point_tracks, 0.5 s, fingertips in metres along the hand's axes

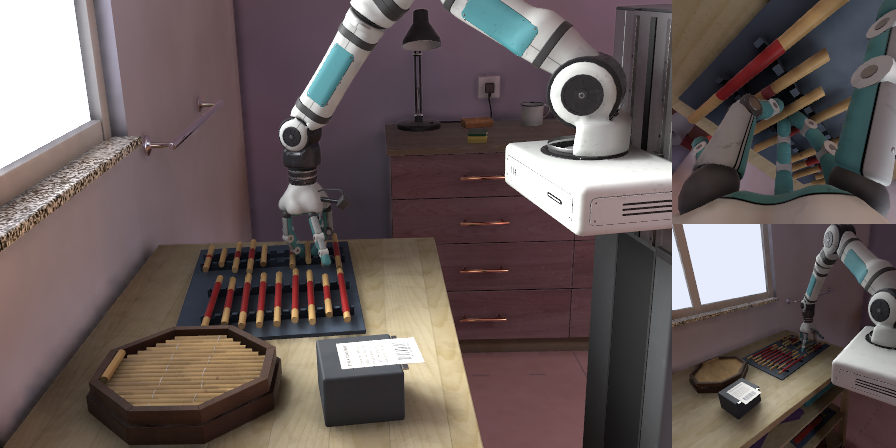R -61 55 1643, 4 95 31, -100 6 -4, 13, tips 0 -14 147, 112 -37 130, 8 12 147, -9 12 147, -110 -36 132. Base. Camera 588, -4 -95 -31
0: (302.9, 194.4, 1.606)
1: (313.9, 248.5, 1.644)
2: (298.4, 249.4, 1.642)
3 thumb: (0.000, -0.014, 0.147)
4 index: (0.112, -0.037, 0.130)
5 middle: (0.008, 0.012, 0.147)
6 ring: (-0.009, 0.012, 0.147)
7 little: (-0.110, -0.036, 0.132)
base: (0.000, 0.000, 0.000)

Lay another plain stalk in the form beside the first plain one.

0: (302.9, 193.2, 1.605)
1: (310.8, 247.4, 1.643)
2: (301.4, 248.0, 1.642)
3 thumb: (0.000, -0.008, 0.143)
4 index: (0.105, -0.034, 0.136)
5 middle: (0.006, 0.007, 0.144)
6 ring: (-0.007, 0.009, 0.144)
7 little: (-0.105, -0.034, 0.137)
